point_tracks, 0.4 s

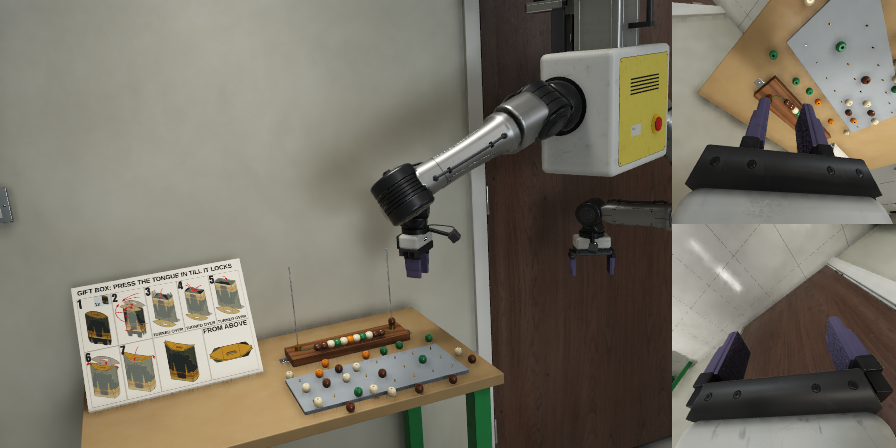R 748 133 1911, 9 97 24, -99 5 16, 94. L 210 119 1678, 8 97 24, -52 25 -82, 34. Base. Camera 1503, -9 -97 -24
0: (590.6, 229.0, 1.882)
1: (610.8, 267.7, 1.902)
2: (570.0, 269.2, 1.920)
10: (414.1, 224.4, 1.650)
11: (412.2, 272.7, 1.656)
12: (421.0, 266.2, 1.700)
base: (0.000, 0.000, 0.000)

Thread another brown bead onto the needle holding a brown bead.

0: (590.7, 228.9, 1.882)
1: (610.8, 267.6, 1.902)
2: (570.1, 269.1, 1.920)
10: (439.9, 253.2, 1.602)
11: (440.8, 303.0, 1.606)
12: (444.1, 295.2, 1.655)
